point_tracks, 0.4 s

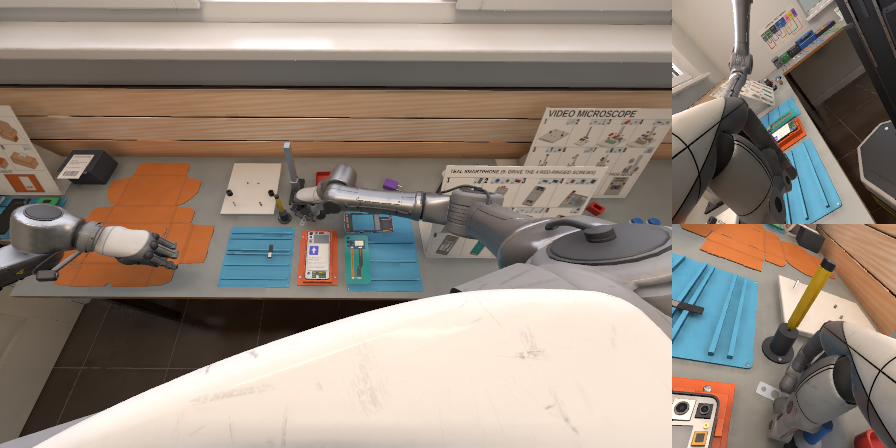R -110 -20 870, -10 63 77, -92 -35 16, 1, tips 18 38 122, 19 63 124, 7 49 68, -11 47 61. L -407 102 613, 31 47 82, -95 15 27, 0, tips 23 -48 87, 19 -51 134, 6 -47 80, -11 -44 71. Base. Head -18 60. Camera 744, 0 -50 -87
0: (304.0, 192.5, 0.778)
1: (306.5, 218.3, 0.868)
2: (301.0, 216.2, 0.872)
3: (0.018, 0.038, 0.122)
4: (0.019, 0.063, 0.124)
5: (0.007, 0.049, 0.068)
6: (-0.011, 0.047, 0.061)
10: (121.7, 244.5, 0.514)
11: (168.0, 264.4, 0.616)
12: (174.2, 263.6, 0.610)
13: (0.023, -0.048, 0.087)
14: (0.019, -0.051, 0.134)
15: (0.006, -0.047, 0.080)
16: (-0.011, -0.044, 0.071)
base: (0.000, 0.000, 0.000)
head: (-0.315, 1.046)

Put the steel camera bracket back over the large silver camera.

0: (303.9, 192.2, 0.775)
1: (306.2, 218.0, 0.866)
2: (301.1, 216.1, 0.869)
3: (0.019, 0.045, 0.120)
4: (0.020, 0.057, 0.121)
10: (121.7, 244.4, 0.515)
11: (168.0, 264.3, 0.616)
12: (174.2, 263.5, 0.611)
14: (0.019, -0.052, 0.134)
head: (-0.313, 1.046)
